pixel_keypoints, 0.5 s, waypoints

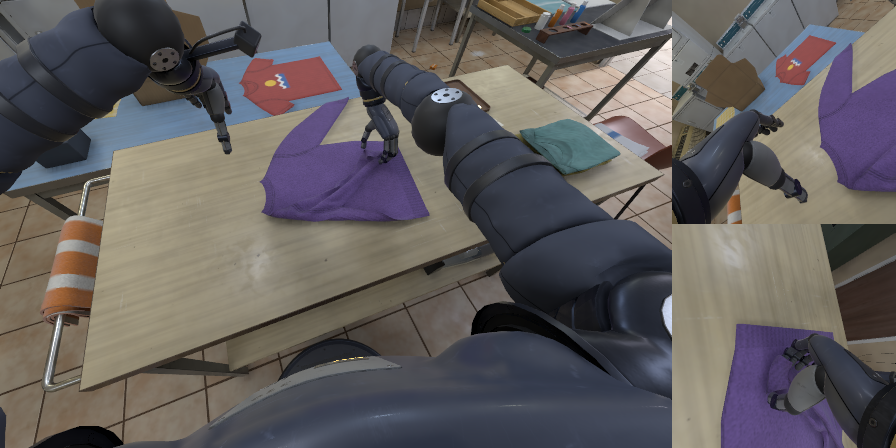R 112 -215 733, -30 57 76, 84 54 -7, 52, tips 15 13 125, 21 80 125, 4 81 125, -12 81 122, -28 82 109. L -211 -186 479, 0 53 85, 26 82 -51, 96, tips 15 12 123, 21 -106 124, 4 -106 125, -13 -107 122, -28 -104 102. Base. Head -15 58. Camera 1397, 0 -53 -85

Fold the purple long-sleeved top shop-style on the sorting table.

R562306445534362450554375458t500500500i500500500m500500500r500499500l500499501 L360252499390384500388328500
